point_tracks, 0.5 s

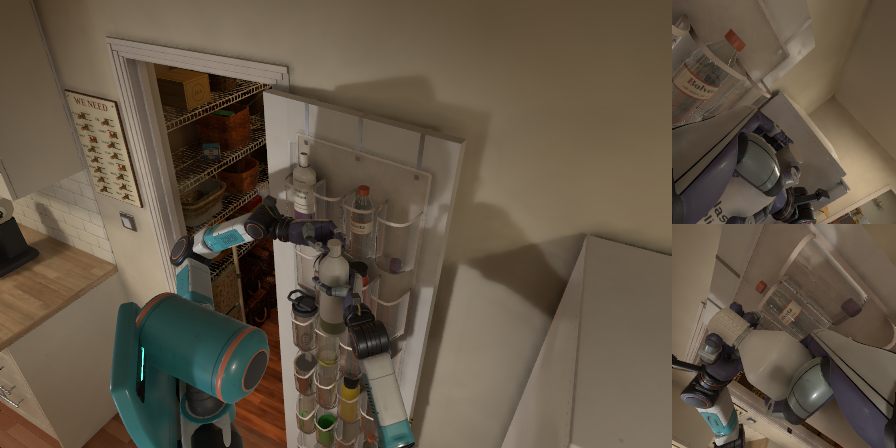R -26 122 1109, -82 -33 47, 58 -45 69, 41, tips 16 16 121, 20 80 123, 1 65 123, -13 71 119, -28 97 101. L -2 51 1044, 49 49 -72, -87 25 -42, 26, tips 15 -23 122, 24 -64 123, 6 -64 123, -8 -28 64, -17 -31 56. Camera 2395, 2 -83 -55
0: (365.6, 292.2, 1.053)
1: (316.8, 279.1, 1.088)
2: (331.6, 266.1, 1.130)
3: (0.016, 0.016, 0.121)
4: (0.020, 0.080, 0.123)
5: (0.001, 0.065, 0.123)
6: (-0.013, 0.071, 0.119)
7: (-0.028, 0.097, 0.101)
10: (310.7, 220.1, 1.130)
11: (325.4, 247.9, 1.034)
12: (342.5, 242.5, 1.053)
13: (0.015, -0.023, 0.122)
14: (0.024, -0.064, 0.123)
15: (0.006, -0.064, 0.123)
16: (-0.008, -0.028, 0.064)
17: (-0.017, -0.031, 0.056)

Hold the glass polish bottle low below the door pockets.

0: (364.9, 291.8, 1.053)
1: (317.9, 277.3, 1.092)
2: (329.0, 267.4, 1.125)
3: (0.017, 0.048, 0.112)
4: (0.020, 0.065, 0.122)
5: (0.005, 0.044, 0.114)
6: (-0.012, 0.068, 0.118)
10: (310.4, 220.2, 1.129)
11: (327.8, 247.2, 1.037)
12: (339.3, 243.6, 1.049)
13: (0.017, -0.039, 0.117)
14: (0.022, -0.056, 0.121)
15: (0.006, -0.058, 0.121)
16: (-0.008, -0.028, 0.063)
17: (-0.016, -0.031, 0.057)
